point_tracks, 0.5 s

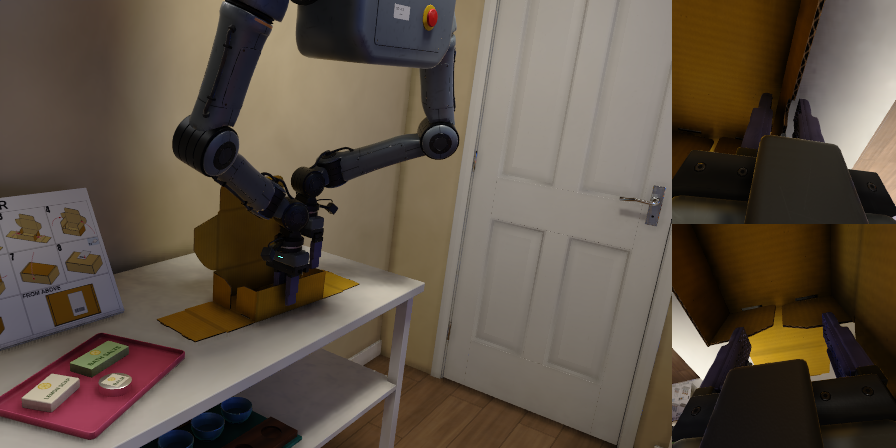R -91 92 1619, -9 96 27, -75 -24 61, 79. L -123 176 1470, -9 96 26, 77 23 -59, 26. Base. Camera 610, 9 -96 -26
0: (304.3, 214.1, 1.587)
1: (314.3, 263.0, 1.589)
2: (287.5, 252.6, 1.649)
10: (287.4, 248.9, 1.439)
11: (291.0, 299.2, 1.457)
12: (277.1, 293.4, 1.484)
base: (0.000, 0.000, 0.000)

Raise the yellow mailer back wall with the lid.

0: (306.7, 218.1, 1.585)
1: (315.3, 266.4, 1.590)
2: (291.3, 257.1, 1.644)
10: (280.2, 223.4, 1.410)
11: (285.8, 275.4, 1.427)
12: (267.9, 269.3, 1.456)
